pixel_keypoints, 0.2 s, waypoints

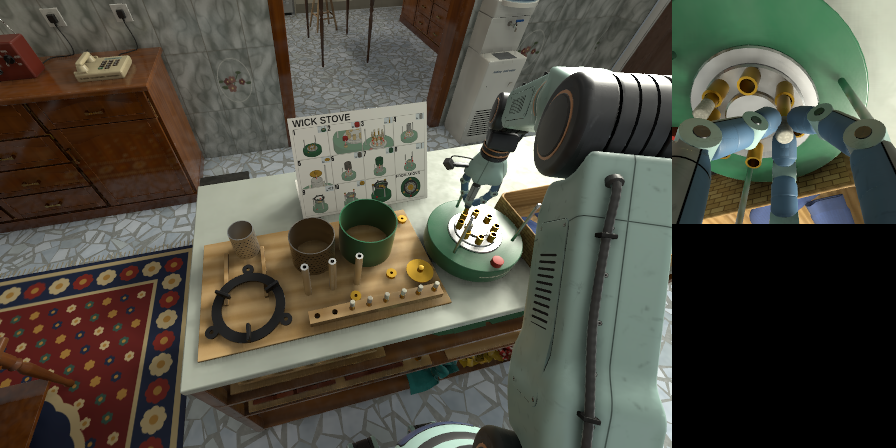R 358 -60 795, 0 65 76, 61 -60 52, 7, tips 0 -11 146, 10 6 146, -10 6 146. Base. Head -12 50. Camera 1534, 0 -64 -77

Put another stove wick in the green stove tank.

R649413506631469508633464503t500508496i490494494m510494494
